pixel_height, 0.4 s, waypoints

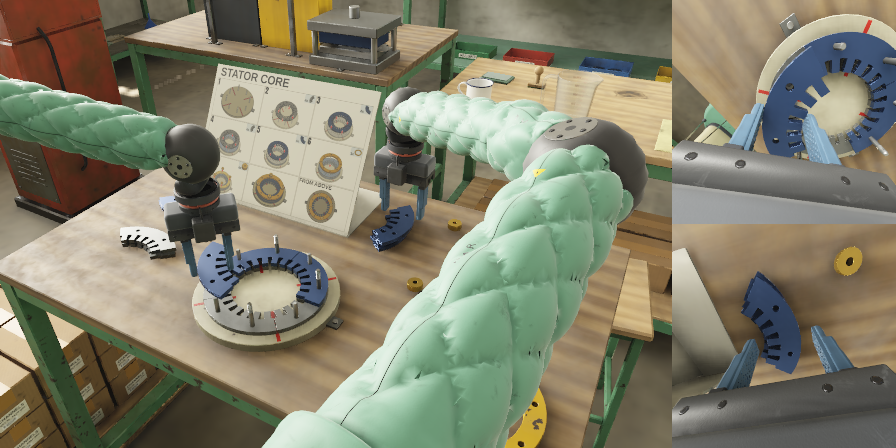R 117 616 973, 0 100 -1, 87 0 -50, 66. L -227 581 755, 0 100 0, 97 0 26, 49. Base. Camera 677, -2 56 83, 100 3 0

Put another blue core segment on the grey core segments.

R399211053501495500500 L211266091500500500490
